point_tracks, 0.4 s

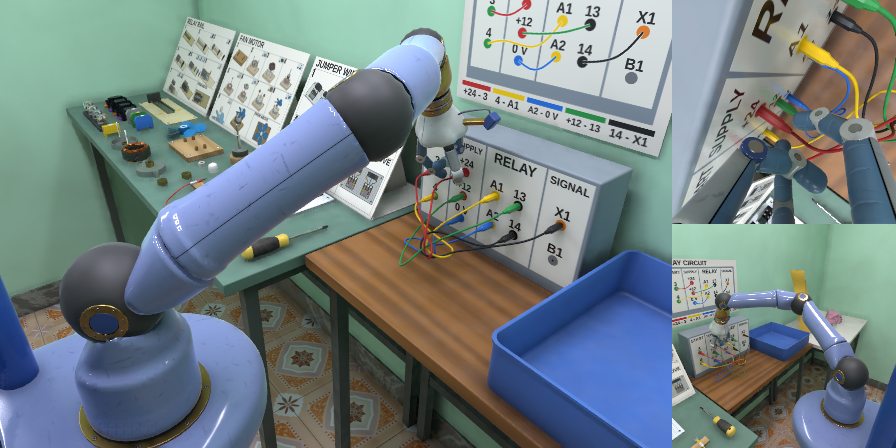R 218 -96 986, 33 69 64, -76 60 -25, 29, tips 0 28 100, 19 7 143, -17 8 144. Base. Camera 582, -2 -86 -50
0: (438.1, 119.9, 0.909)
1: (460.4, 164.5, 0.992)
2: (442.1, 179.6, 0.980)
3: (0.000, 0.028, 0.100)
4: (0.019, 0.007, 0.143)
5: (-0.017, 0.008, 0.144)
base: (0.000, 0.000, 0.000)

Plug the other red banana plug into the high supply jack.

0: (438.2, 119.9, 0.909)
1: (460.3, 164.7, 0.992)
2: (442.4, 179.6, 0.980)
3: (0.000, 0.028, 0.102)
4: (0.016, 0.009, 0.146)
5: (-0.017, 0.009, 0.146)
